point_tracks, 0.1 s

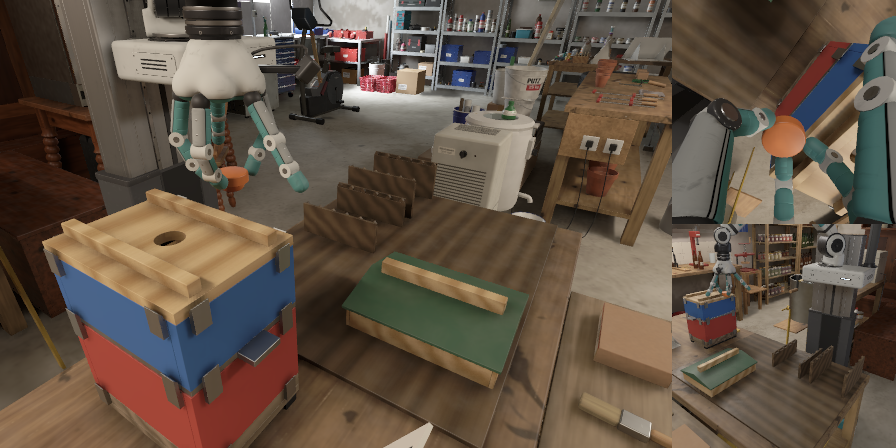R -131 -68 503, -1 89 46, -77 29 -57, 38, tips 0 -27 146, 102 -33 138, 16 22 147, -16 22 147, -108 -35 134. Base. Camera 467, 1 -88 -47
0: (218.1, 65.4, 0.448)
1: (250.5, 163.7, 0.520)
2: (207.7, 173.5, 0.487)
3: (0.000, -0.027, 0.146)
4: (0.102, -0.033, 0.138)
5: (0.016, 0.022, 0.147)
6: (-0.016, 0.022, 0.147)
7: (-0.108, -0.035, 0.134)
base: (0.000, 0.000, 0.000)

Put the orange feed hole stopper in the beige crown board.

0: (185.9, 53.9, 0.401)
1: (220.4, 164.9, 0.469)
2: (183.7, 172.9, 0.444)
3: (0.000, -0.024, 0.145)
4: (0.107, -0.034, 0.134)
5: (0.014, 0.020, 0.145)
6: (-0.015, 0.019, 0.145)
7: (-0.108, -0.036, 0.133)
